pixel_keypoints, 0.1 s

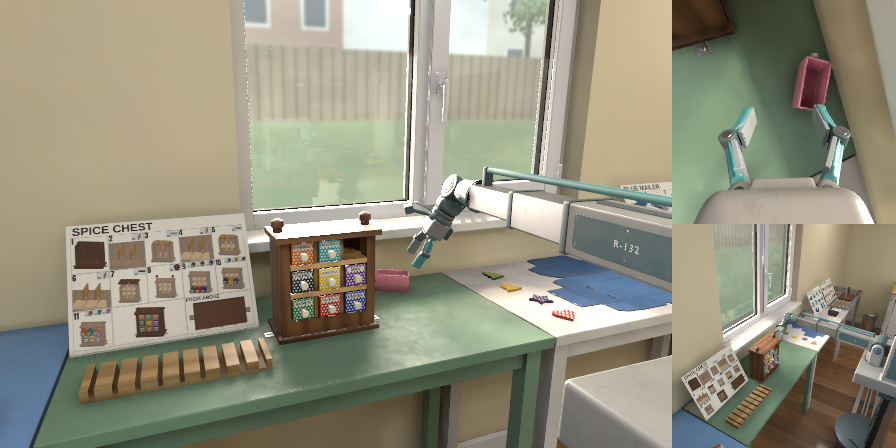R 223 94 1321, -47 81 36, -2 -42 91, 72. Base. Camera 1318, 0 -97 -23

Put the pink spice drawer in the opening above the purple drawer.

R595505552574562545573547545 B500500500
